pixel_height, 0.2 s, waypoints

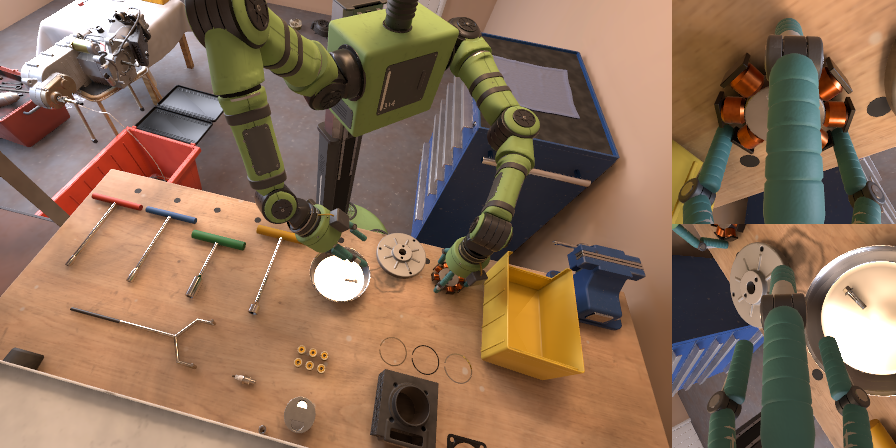R 93 618 338, 71 70 -3, -39 36 -85, 60. L 354 750 342, 0 100 0, -95 0 30, 86. Camera 760, 7 83 55, 100 -8 0

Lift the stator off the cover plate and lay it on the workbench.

R354251142500500500500 L447278007500500500516
